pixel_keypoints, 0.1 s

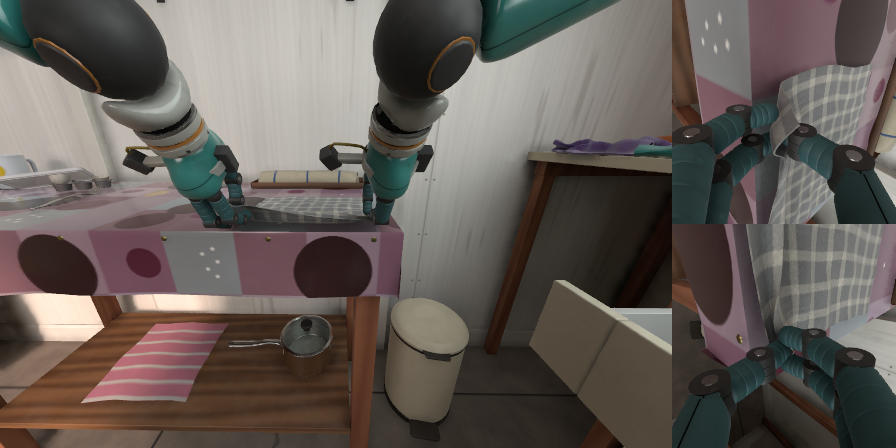R 64 -23 371, 0 46 89, 0 -89 46, 0, tips 0 -4 146, 12 4 148, -12 4 147. L -161 -23 370, 2 46 89, 2 -89 46, 0, tips 0 0 145, 12 -12 145, -12 -5 146. Base. Head 0 20. Camera 942, 0 -94 -34

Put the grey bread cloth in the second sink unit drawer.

R553374502538470494537456496t500533475i500470481m500474484 L362375507403455503400473495t500471478i500521489m500525485 B500500500
